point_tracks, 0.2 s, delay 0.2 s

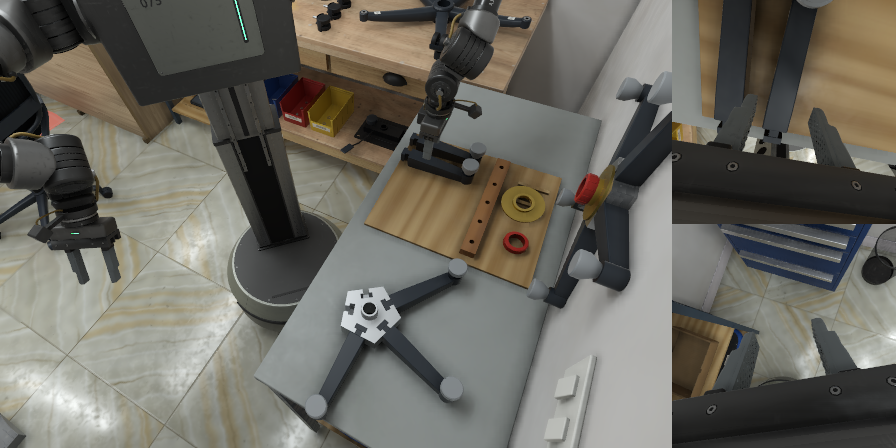R -485 107 820, 7 92 37, -100 6 4, 56. L 253 -205 1061, 7 55 83, -46 76 -46, 54. Camera 884, -7 -55 -83
0: (79.9, 221.0, 0.775)
1: (116.2, 274.3, 0.819)
2: (80.1, 276.4, 0.822)
10: (437.2, 110.1, 0.961)
11: (425.6, 155.2, 1.044)
12: (435.4, 136.4, 1.078)

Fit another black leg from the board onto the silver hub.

0: (79.9, 220.9, 0.775)
1: (116.2, 274.1, 0.819)
2: (80.1, 276.2, 0.822)
10: (434.0, 126.2, 1.005)
11: (423.1, 168.3, 1.088)
12: (432.7, 149.8, 1.122)
